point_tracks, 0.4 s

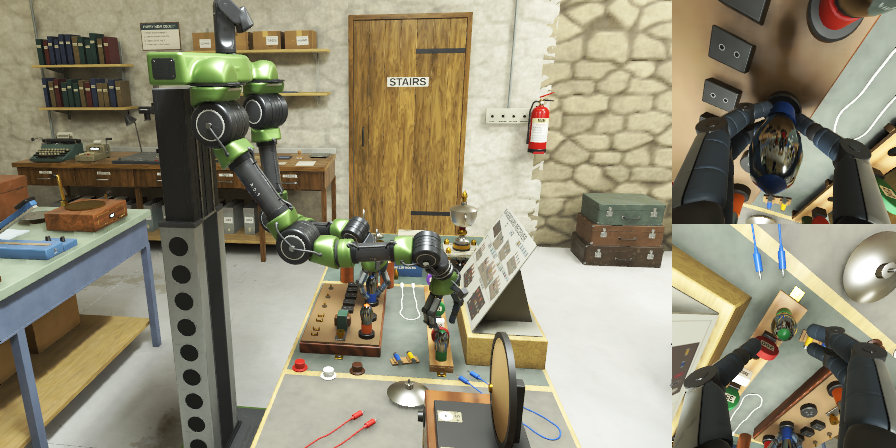R 294 268 1413, 1 96 29, -85 16 -51, 50, tips 0 -34 145, 12 33 146, -12 33 147. L 124 237 1741, -4 96 27, 98 -2 22, 22, tips 0 18 143, 12 -20 146, -12 -21 146. Base. Camera 801, -1 -96 -29
0: (444.1, 280.0, 1.379)
1: (451.3, 317.2, 1.431)
2: (432.5, 323.8, 1.396)
3: (0.000, -0.034, 0.145)
4: (0.012, 0.033, 0.146)
5: (-0.012, 0.033, 0.147)
10: (373.7, 259.5, 1.709)
11: (377.5, 292.6, 1.746)
12: (365.7, 293.3, 1.737)
13: (0.000, 0.018, 0.143)
14: (0.012, -0.020, 0.146)
15: (-0.012, -0.021, 0.146)
base: (0.000, 0.000, 0.000)

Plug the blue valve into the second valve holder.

0: (443.5, 289.4, 1.387)
1: (450.7, 326.1, 1.440)
2: (431.9, 332.9, 1.404)
10: (373.5, 259.4, 1.708)
11: (375.5, 292.7, 1.744)
12: (367.4, 293.1, 1.738)
13: (0.000, 0.015, 0.142)
14: (0.012, -0.018, 0.145)
15: (-0.012, -0.019, 0.145)
